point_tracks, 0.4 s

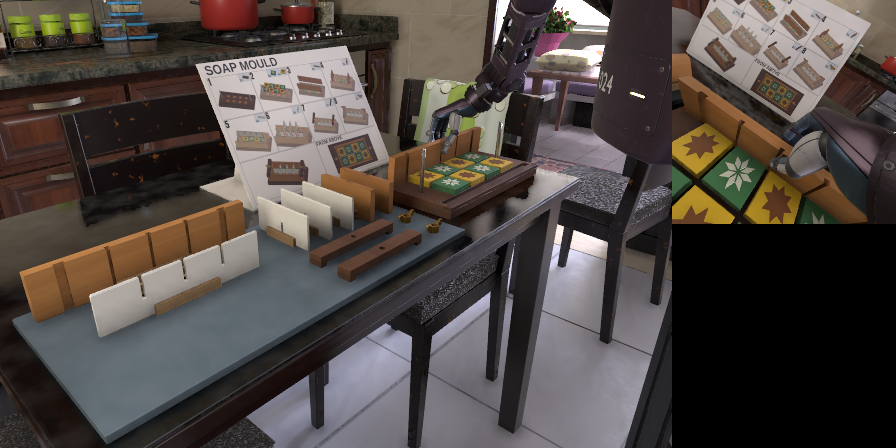R 228 -170 1159, -21 95 22, -79 -30 53, 11, tips 12 28 105, 17 52 106, 3 51 106, -11 48 102, -23 48 92. Base. Camera 1166, -1 -91 -42
0: (452.4, 91.6, 1.132)
1: (444.5, 147.8, 1.150)
2: (431.9, 144.7, 1.167)
3: (0.012, 0.028, 0.105)
4: (0.017, 0.052, 0.106)
5: (0.003, 0.051, 0.106)
6: (-0.011, 0.048, 0.102)
7: (-0.023, 0.048, 0.092)
base: (0.000, 0.000, 0.000)

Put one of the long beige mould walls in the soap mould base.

0: (452.5, 92.0, 1.132)
1: (445.6, 148.5, 1.149)
2: (430.9, 144.9, 1.168)
3: (0.013, 0.024, 0.105)
4: (0.017, 0.055, 0.106)
5: (0.003, 0.054, 0.106)
6: (-0.011, 0.051, 0.102)
7: (-0.023, 0.051, 0.092)
